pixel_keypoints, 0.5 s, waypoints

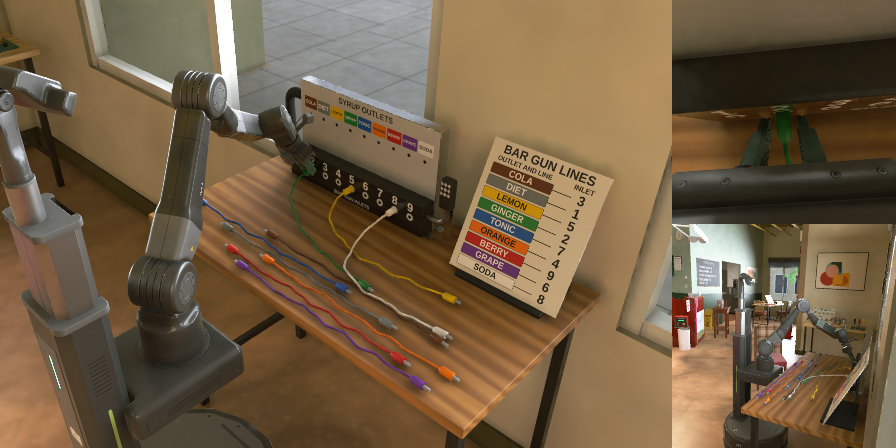R -85 -167 2041, 36 51 78, 71 39 -58, 27. Base. Camera 1061, 0 -83 -56

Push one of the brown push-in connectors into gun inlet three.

R451371483462404484473412484 B500500500
